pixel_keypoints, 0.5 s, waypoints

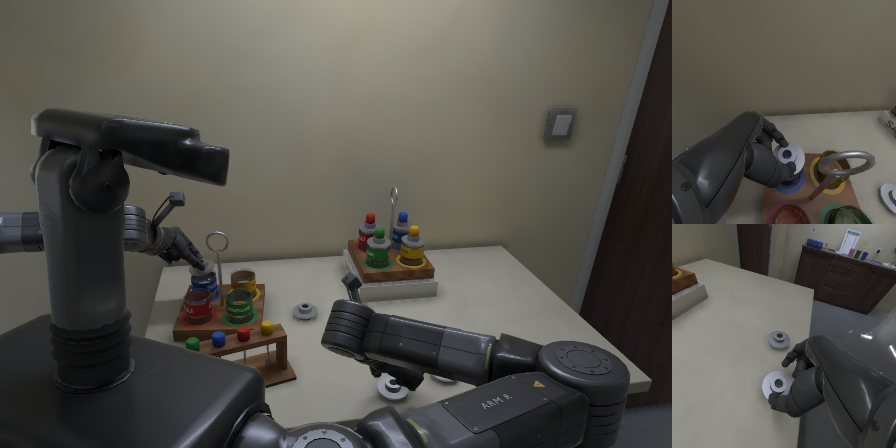R 107 268 872, -8 65 75, 99 -3 12, 29, tips 15 16 124, 15 77 125, 6 44 75, -10 40 66, -21 39 59. L -308 83 1077, 54 64 54, 38 39 -84, 13, tips 14 -28 124, 16 -66 126, 6 -45 63, -10 -43 56, -22 -41 51. Base. Camera 649, 3 -91 -41

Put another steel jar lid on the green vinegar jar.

R568689512546734512566731510t500507500i500492500m500500499r500500499l500500500 L325508503365561508364556498t501480494i503521493m500500500r500501500l501501500 B500500500
